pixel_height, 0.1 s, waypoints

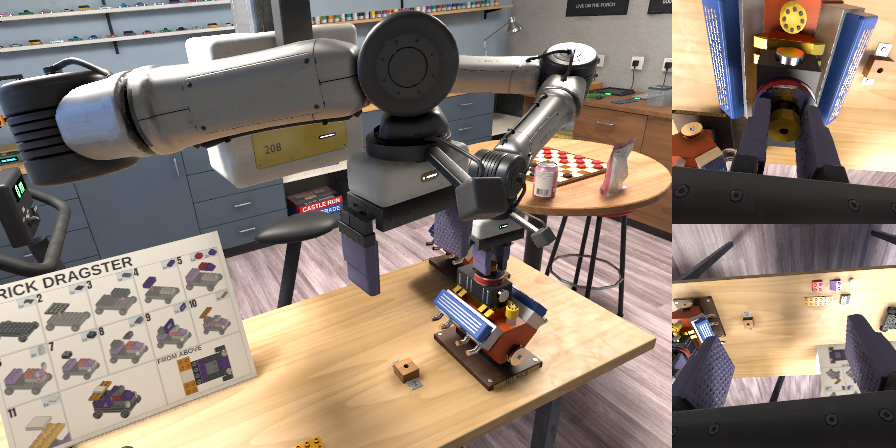R 51 213 365, 0 100 0, -86 0 -52, 94. L 246 438 706, 0 100 1, -94 1 -35, 24. Base. Camera 645, -4 43 90, 100 8 0

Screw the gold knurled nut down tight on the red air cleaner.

R408255432 L489262207500544500476 B500500500
